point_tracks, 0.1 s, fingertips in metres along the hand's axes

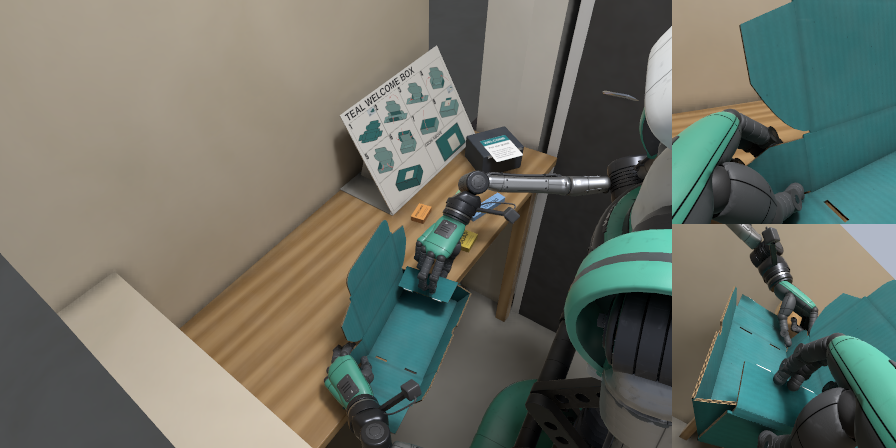R 217 122 1039, -9 86 50, -65 33 -68, 45, tips 15 18 125, 24 76 125, 6 80 125, -10 40 66, -22 39 59. L 48 276 989, 24 -3 97, 72 67 -16, 10, tips 19 -38 122, 24 -63 126, 6 -62 125, -10 -41 64, -22 -40 59. Base. Camera 910, -13 -70 -70
0: (447.0, 232.3, 0.979)
1: (443.1, 273.6, 1.061)
2: (427.7, 285.9, 1.017)
3 thumb: (0.015, 0.018, 0.125)
4 index: (0.024, 0.076, 0.125)
5 middle: (0.006, 0.080, 0.125)
6 ring: (-0.010, 0.040, 0.066)
7 little: (-0.022, 0.039, 0.059)
10: (345.6, 376.9, 0.873)
11: (363.5, 362.5, 0.987)
12: (352.9, 352.0, 0.992)
13 thumb: (0.019, -0.038, 0.122)
14 index: (0.024, -0.063, 0.126)
15 middle: (0.006, -0.062, 0.125)
16 ring: (-0.010, -0.041, 0.064)
17 little: (-0.022, -0.040, 0.059)
base: (0.000, 0.000, 0.000)

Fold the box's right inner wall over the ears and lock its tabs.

0: (447.4, 233.2, 0.978)
1: (443.3, 274.6, 1.059)
2: (428.7, 286.4, 1.018)
3 thumb: (0.015, 0.019, 0.125)
4 index: (0.024, 0.074, 0.125)
5 middle: (0.006, 0.076, 0.125)
7 little: (-0.021, 0.039, 0.059)
10: (345.3, 377.7, 0.873)
11: (364.3, 364.3, 0.987)
12: (351.5, 351.7, 0.993)
13 thumb: (0.015, -0.032, 0.124)
14 index: (0.024, -0.062, 0.125)
17 little: (-0.021, -0.040, 0.059)
